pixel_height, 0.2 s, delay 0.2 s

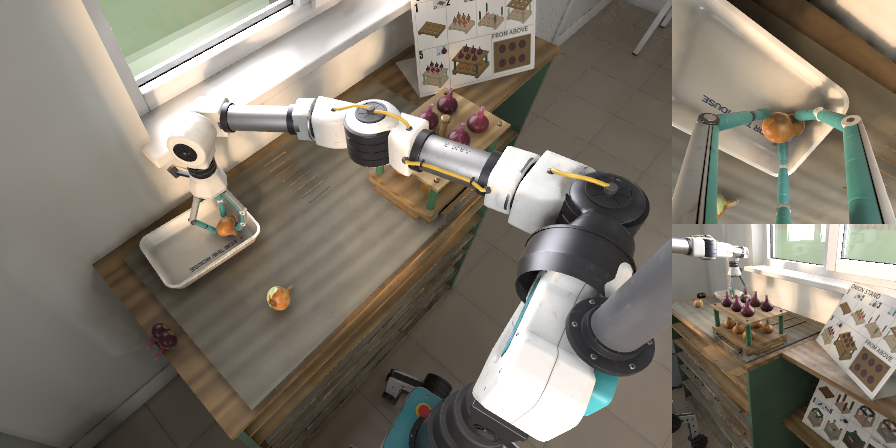R -294 927 629, 0 100 0, 72 0 69, 48, tips 0 -30 198, 21 13 198, -33 17 200. Base. Camera 969, -1 83 56, 100 1 0

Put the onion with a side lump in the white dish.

R224220074500500500532t500484501i517509502m491507500 B500500500
